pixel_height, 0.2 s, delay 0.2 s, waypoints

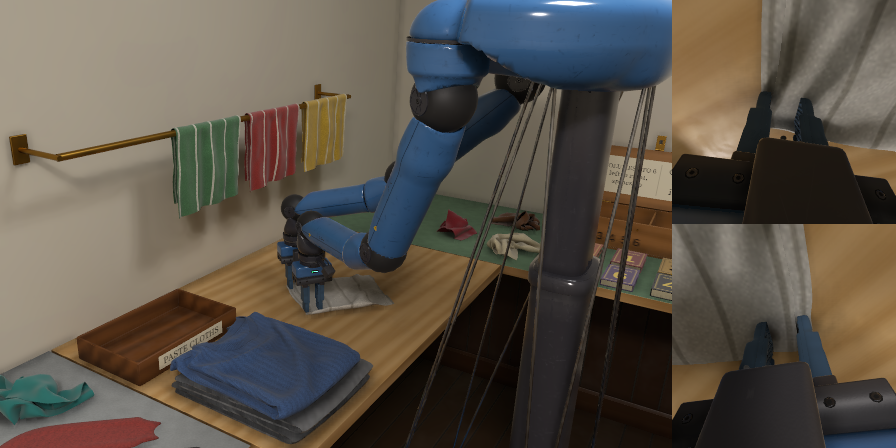R -97 755 1640, 2 100 1, -94 2 -33, 27. L -46 754 1499, 2 100 1, 94 -2 33, 26. Base. Camera 769, 1 33 94, 100 -2 0

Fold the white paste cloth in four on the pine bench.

R296283010499500500482 L311305013500500500474 B500501500
